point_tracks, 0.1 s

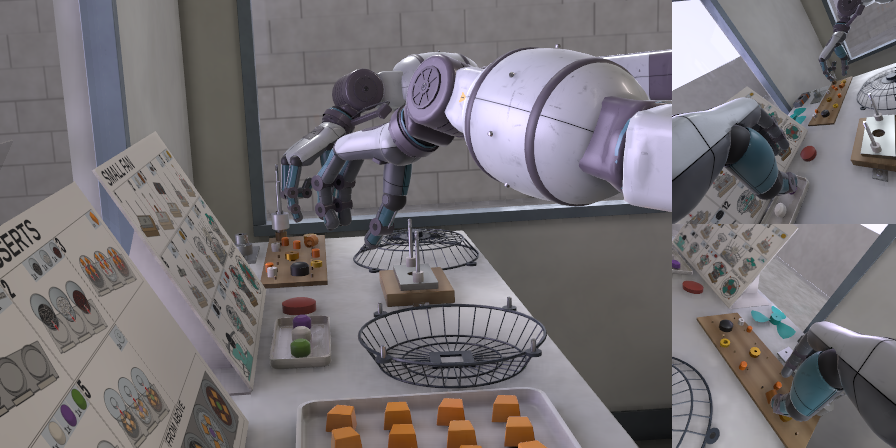R -47 -24 1686, 1 99 10, -88 6 -48, 18, tips 21 31 153, 23 85 155, 9 54 93. L 28 0 1191, -19 88 43, 67 44 -59, 40, tips 22 -28 153, 30 -88 154, 6 -88 154. Base. Camera 386, -5 -98 -20
0: (308.9, 145.4, 1.674)
1: (318.7, 209.5, 1.695)
2: (300.5, 210.5, 1.677)
3: (0.021, 0.031, 0.153)
4: (0.023, 0.085, 0.155)
5: (0.009, 0.054, 0.093)
10: (375.1, 139.1, 1.139)
11: (372.1, 233.2, 1.173)
12: (340.6, 213.1, 1.208)
13: (0.022, -0.028, 0.153)
14: (0.030, -0.088, 0.154)
15: (0.006, -0.088, 0.154)
base: (0.000, 0.000, 0.000)

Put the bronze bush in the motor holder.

0: (313.3, 148.4, 1.686)
1: (320.6, 213.0, 1.695)
2: (300.8, 212.3, 1.685)
3: (0.022, 0.031, 0.154)
4: (0.022, 0.085, 0.155)
10: (375.0, 139.2, 1.138)
11: (371.8, 233.2, 1.173)
12: (340.5, 213.4, 1.208)
